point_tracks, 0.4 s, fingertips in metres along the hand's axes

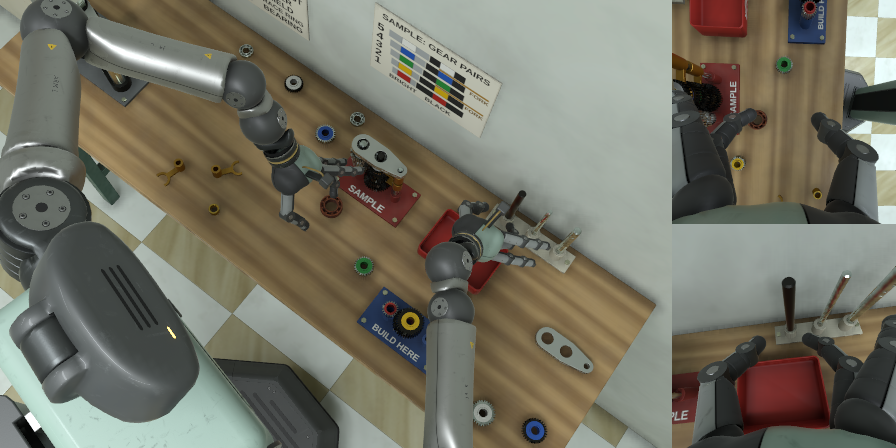R 302 -11 1413, 50 -34 80, 75 62 -21, 42, tips 0 -31 145, 23 102 129, 0 29 147, -23 102 129. L -34 -32 1385, 36 58 73, -65 72 -25, 64, tips 0 42 145, 23 -100 131, 0 -40 147, -23 -100 131. Base. Camera 1448, 0 -34 -94
0: (472.2, 239.8, 1.318)
1: (482.0, 207.2, 1.420)
2: (508.1, 227.6, 1.407)
3 thumb: (0.000, -0.031, 0.145)
4 index: (0.023, 0.102, 0.129)
5 middle: (0.000, 0.029, 0.147)
6 ring: (-0.023, 0.102, 0.129)
10: (290.5, 164.5, 1.298)
11: (301.9, 222.1, 1.375)
12: (331.6, 189.7, 1.395)
13 thumb: (0.000, 0.042, 0.145)
14 index: (0.023, -0.100, 0.131)
15 middle: (0.000, -0.040, 0.147)
16 ring: (-0.023, -0.100, 0.131)
base: (0.000, 0.000, 0.000)

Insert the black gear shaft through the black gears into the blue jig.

0: (464.1, 226.7, 1.342)
1: (489.0, 198.7, 1.434)
2: (509.4, 223.7, 1.417)
4 index: (0.023, 0.102, 0.130)
6 ring: (-0.023, 0.102, 0.130)
10: (282.1, 113.4, 1.324)
11: (295.3, 172.5, 1.400)
12: (322.8, 139.9, 1.423)
14 index: (0.023, -0.104, 0.128)
16 ring: (-0.023, -0.104, 0.128)
